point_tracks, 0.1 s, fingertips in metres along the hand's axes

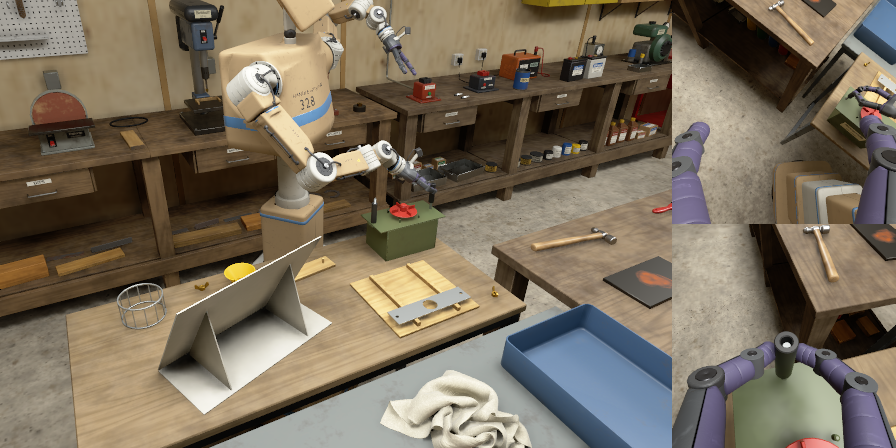R 323 -121 1697, 79 43 44, 20 49 -85, 12, tips 0 -13 146, 0 15 146. L 275 -576 1892, 53 85 0, -38 23 -90, 126, tips 0 75 146, 0 -74 147. Base. Camera 924, 1 -87 -49
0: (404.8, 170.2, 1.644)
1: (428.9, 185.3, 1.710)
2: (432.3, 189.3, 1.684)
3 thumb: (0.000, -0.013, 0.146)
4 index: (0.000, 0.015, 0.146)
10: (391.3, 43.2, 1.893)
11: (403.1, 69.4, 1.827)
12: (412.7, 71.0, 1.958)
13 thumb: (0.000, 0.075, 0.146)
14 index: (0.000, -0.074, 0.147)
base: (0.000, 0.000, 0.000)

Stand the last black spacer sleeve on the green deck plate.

0: (404.2, 175.9, 1.655)
1: (428.7, 191.4, 1.716)
2: (430.9, 194.0, 1.699)
3 thumb: (0.000, 0.001, 0.139)
4 index: (0.000, -0.007, 0.135)
10: (391.3, 43.2, 1.893)
11: (403.1, 69.3, 1.827)
12: (412.6, 71.0, 1.958)
